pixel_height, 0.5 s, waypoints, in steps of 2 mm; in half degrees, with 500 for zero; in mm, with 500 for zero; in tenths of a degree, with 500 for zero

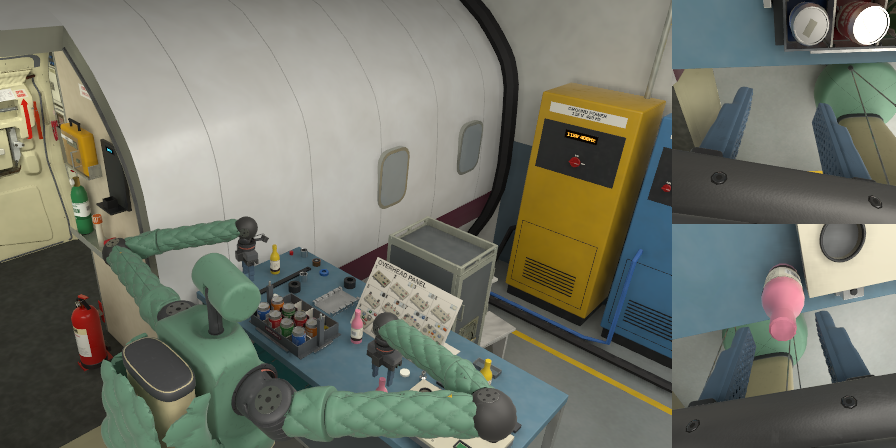R 189 1289 1410, 0 100 0, 71 0 -70, 50. L -312 1207 1888, 0 100 0, 50 0 -87, 50. Base. Camera 1447, 1 46 89, 100 -3 0

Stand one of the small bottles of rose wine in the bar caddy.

R381381070500500500500 L247273120 B500500500
